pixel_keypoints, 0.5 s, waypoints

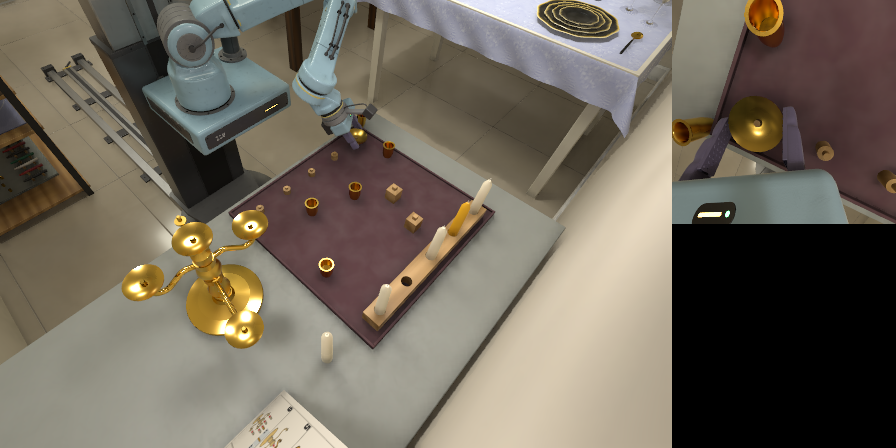R 48 -210 943, 50 56 66, -16 81 -57, 60. Camera 684, 2 -58 -82

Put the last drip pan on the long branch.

R494325501519364498515392504
